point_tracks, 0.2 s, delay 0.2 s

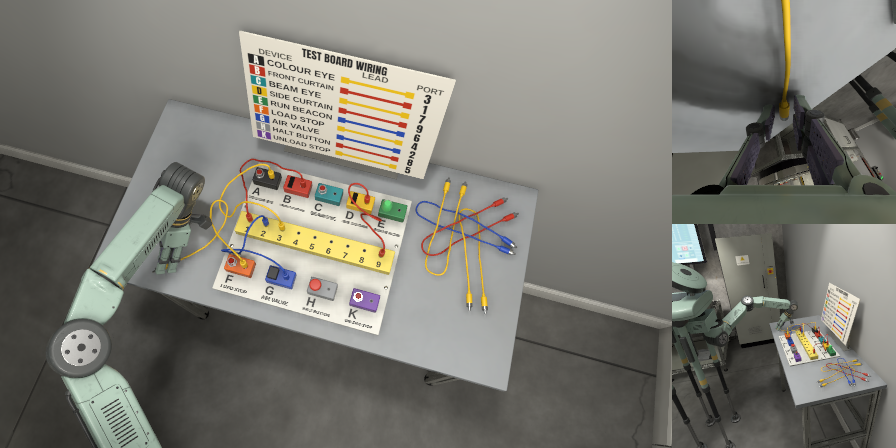R -401 87 1179, -36 69 63, 42 72 -55, 24. Base. Camera 2020, -1 -34 -94
0: (171.8, 225.0, 1.103)
1: (161.6, 253.2, 1.191)
2: (166.1, 267.5, 1.166)
base: (0.000, 0.000, 0.000)

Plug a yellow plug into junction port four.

0: (172.2, 225.2, 1.105)
1: (162.3, 254.2, 1.191)
2: (166.2, 266.9, 1.169)
